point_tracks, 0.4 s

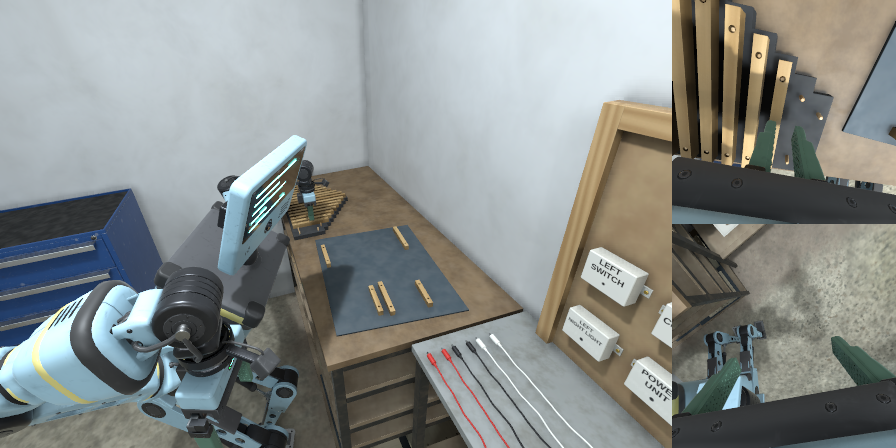R -152 276 502, 9 86 50, -8 51 -86, 110. L -107 -34 1465, 9 86 50, 22 47 -85, 21. Base. Camera 759, -8 -86 -50
0: (209.8, 355.4, 0.442)
1: (245.2, 370.9, 0.557)
2: (215.1, 458.1, 0.446)
10: (306.4, 189.7, 1.405)
11: (310.9, 217.2, 1.447)
12: (309.4, 213.0, 1.482)
base: (0.000, 0.000, 0.000)

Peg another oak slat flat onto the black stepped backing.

0: (210.1, 355.5, 0.442)
1: (245.4, 370.9, 0.557)
2: (215.4, 458.1, 0.446)
10: (319.5, 194.5, 1.340)
11: (322.4, 223.3, 1.383)
12: (323.2, 218.3, 1.418)
